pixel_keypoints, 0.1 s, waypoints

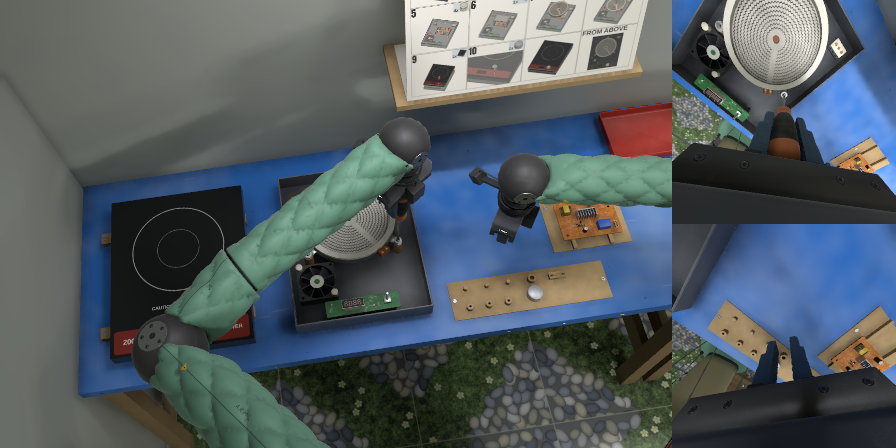R 337 17 1437, 5 46 89, 44 -81 39, 17. L 121 -36 1380, 4 46 89, 74 -61 29, 29. Base. Camera 1415, -5 -46 -89

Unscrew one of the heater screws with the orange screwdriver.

R678467500663523500670500500 L564424502564466500560479504 B500500500
